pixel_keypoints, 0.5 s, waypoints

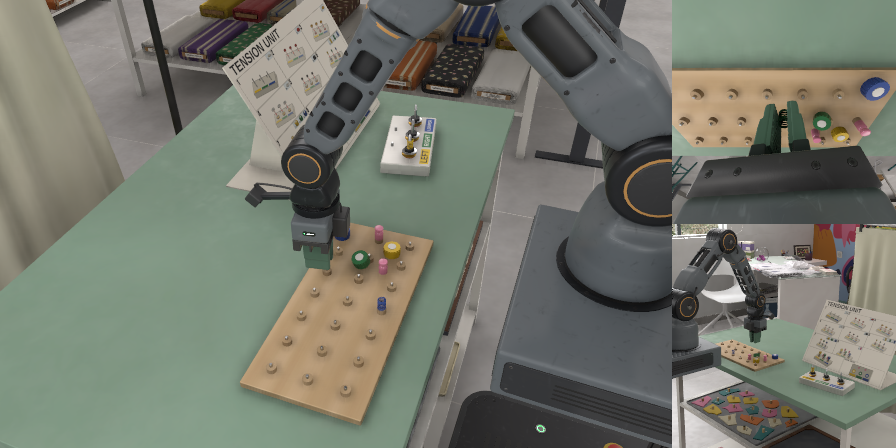R -26 51 932, 3 77 63, 19 -63 76, 12. Base. Camera 701, -4 -77 -63

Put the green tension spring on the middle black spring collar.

R528328622527426616530413609 B500500500
